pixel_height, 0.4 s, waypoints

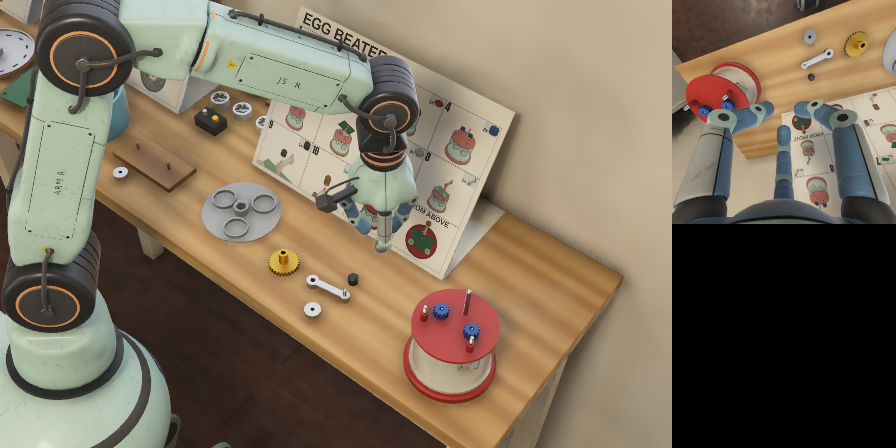R 59 966 810, 0 100 0, -7 0 100, 28, tips 0 -22 147, 19 11 146, -19 11 147. Base. Camera 1170, 0 76 65, 100 0 0

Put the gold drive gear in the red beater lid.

R306222139500507500501t500500500i500500500m500500500 B500500500
